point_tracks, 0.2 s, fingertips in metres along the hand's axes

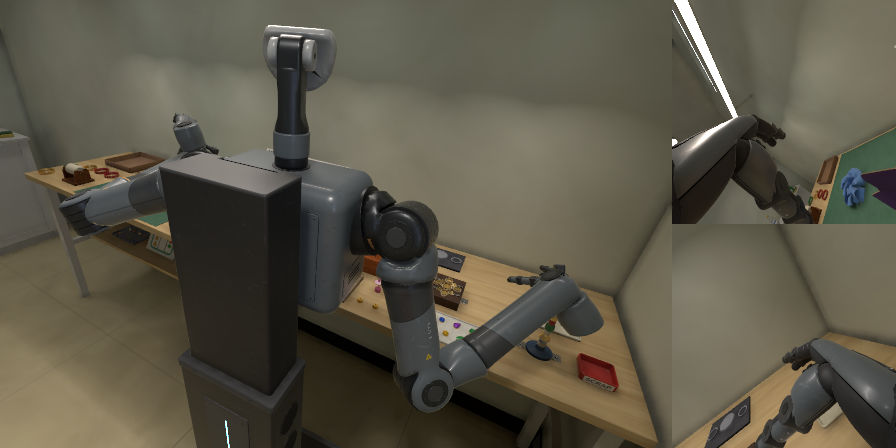R 520 140 912, -37 -9 92, 93 -11 36, 96, tips 17 -13 122, 29 106 124, 6 107 125, -18 107 121. L -536 -300 1188, -61 28 74, 0 94 -35, 96, tips 17 13 122, 29 -106 123, 6 -107 125, -18 -107 121. Base. Camera 670, 7 -89 -45
0: (573.9, 287.0, 0.801)
1: (512.4, 278.9, 0.891)
2: (543.5, 271.6, 0.933)
3 thumb: (0.017, -0.013, 0.122)
4 index: (0.029, 0.106, 0.124)
5 middle: (0.006, 0.107, 0.125)
6 ring: (-0.018, 0.107, 0.121)
10: (192.3, 120.2, 1.099)
11: (179.6, 151.7, 1.168)
12: (184.7, 123.6, 1.208)
13 thumb: (0.017, 0.013, 0.122)
14 index: (0.029, -0.106, 0.123)
15 middle: (0.006, -0.107, 0.125)
16 ring: (-0.018, -0.107, 0.121)
base: (0.000, 0.000, 0.000)

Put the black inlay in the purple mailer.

0: (573.9, 287.2, 0.802)
1: (512.4, 279.0, 0.891)
2: (543.5, 271.8, 0.933)
10: (194.9, 115.4, 1.107)
11: (197.4, 151.7, 1.190)
12: (193.3, 124.8, 1.228)
